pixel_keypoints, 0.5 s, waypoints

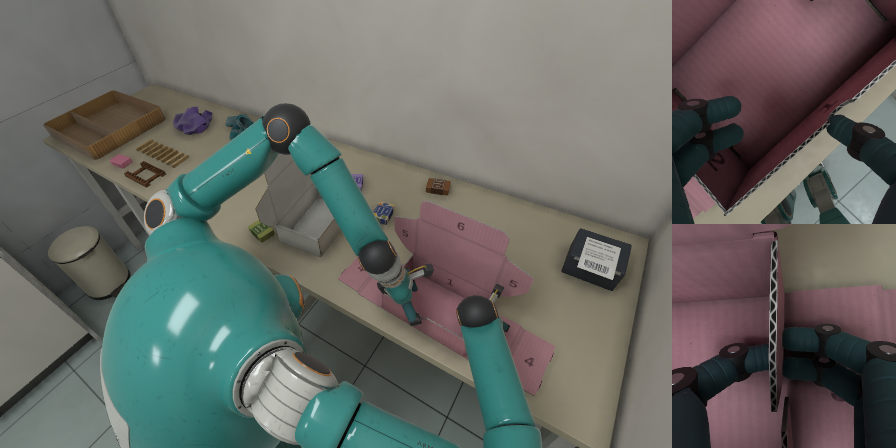R 360 238 906, 40 28 87, 77 41 -49, 0, tips 0 -11 128, 12 6 130, -12 5 129. L 187 192 893, 45 55 70, 10 75 -66, 61, tips 0 40 138, 12 -38 139, -12 -38 139. Base. Camera 855, -10 -70 -71

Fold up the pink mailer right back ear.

R638653505641640505649647505t500504499i500495497m500496499 L559584502580637504573597499t500498499i500500500m500499500 B500500500
